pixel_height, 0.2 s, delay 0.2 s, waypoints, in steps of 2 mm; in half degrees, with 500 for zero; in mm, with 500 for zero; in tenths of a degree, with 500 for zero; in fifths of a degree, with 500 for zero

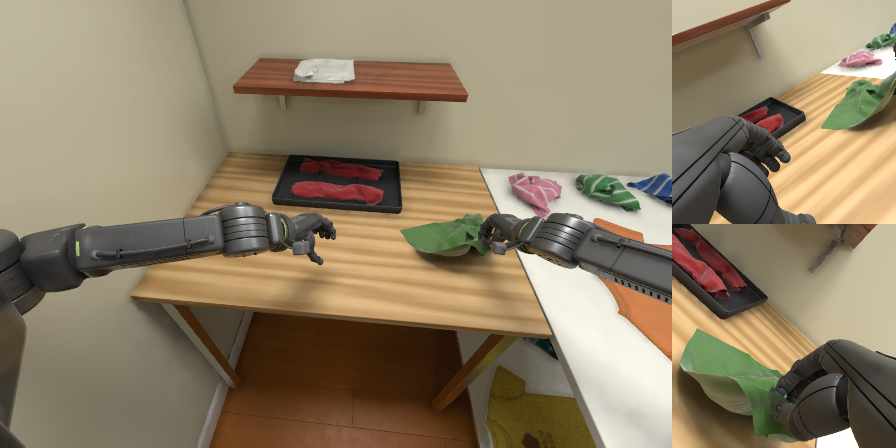R 341 492 434, -4 98 20, 3 -20 98, 0, tips 14 41 101, 18 51 105, 4 48 104, -10 45 102, -23 47 92. L -23 449 384, 41 91 2, -34 17 -92, 50, tips 13 -8 104, 18 -70 106, 3 -70 105, -10 -71 102, -23 -72 92. Base. Head 6 45. Camera 1471, 0 70 71, 100 0 0

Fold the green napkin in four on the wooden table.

R484232502499500500500t503516490i499485495m500495498r500500500l500501500 L322242512497497493499t500500500i500500500m500500500r500500500l500501500 B499500500 E500501
